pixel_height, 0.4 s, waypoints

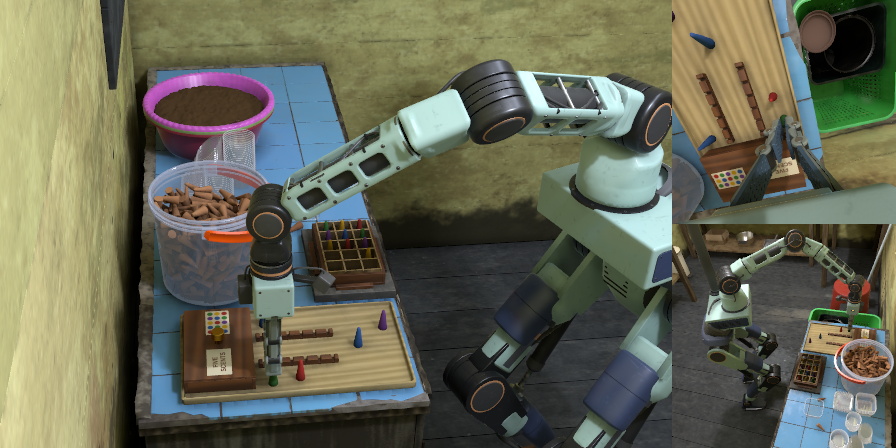R -72 1055 1222, 0 100 0, 14 0 -99, 7. Base. Camera 1109, 2 54 84, 100 -3 0

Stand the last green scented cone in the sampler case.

R272343084500500500497 B500500500
